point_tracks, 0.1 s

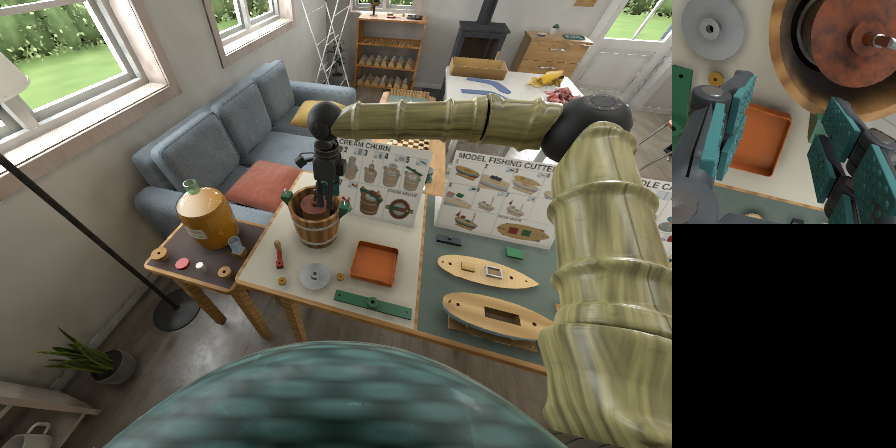R -23 -83 752, 0 66 75, 27 -72 64, 51. Base. Head 1 49. Camera 1540, 0 -66 -75
0: (326.1, 161.5, 0.663)
1: (323.7, 203.3, 0.729)
2: (330.5, 187.9, 0.775)
base: (0.000, 0.000, 0.000)
head: (0.019, 0.854)

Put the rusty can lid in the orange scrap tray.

0: (315.3, 151.5, 0.694)
1: (314.0, 192.1, 0.763)
2: (321.0, 177.8, 0.807)
